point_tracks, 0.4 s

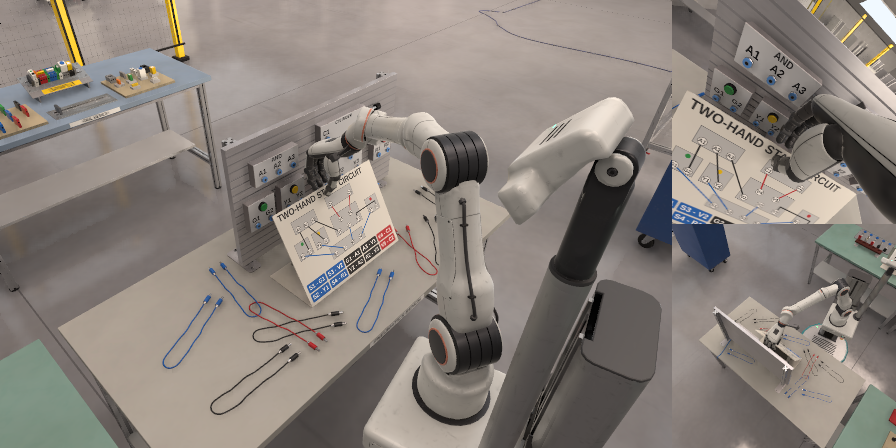R -42 -112 1458, -7 76 65, -73 -48 49, 25, tips 21 44 176, 30 89 178, 6 91 178, -18 91 173, -39 94 155. Base. Camera 1093, 1 -78 -63
0: (323.2, 152.2, 1.380)
1: (326.6, 189.4, 1.447)
2: (315.9, 182.7, 1.469)
3: (0.021, 0.044, 0.176)
4: (0.030, 0.089, 0.178)
5: (0.006, 0.091, 0.178)
6: (-0.018, 0.091, 0.173)
7: (-0.039, 0.094, 0.155)
base: (0.000, 0.000, 0.000)

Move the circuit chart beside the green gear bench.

0: (321.8, 158.2, 1.396)
1: (328.9, 196.0, 1.454)
2: (318.0, 190.6, 1.480)
3: (0.022, 0.042, 0.177)
4: (0.030, 0.090, 0.178)
5: (0.006, 0.090, 0.178)
